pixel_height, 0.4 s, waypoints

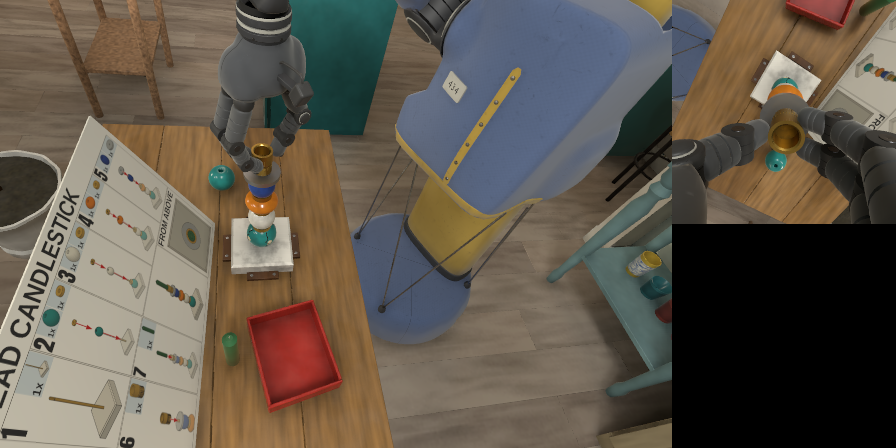R -46 399 432, 0 100 0, -80 0 -60, 23, tips 0 -24 176, 15 21 178, -15 22 178. Camera 663, 12 79 60, 99 -16 0

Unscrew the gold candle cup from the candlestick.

R262148263500455500484t500510496i500492497m500492497
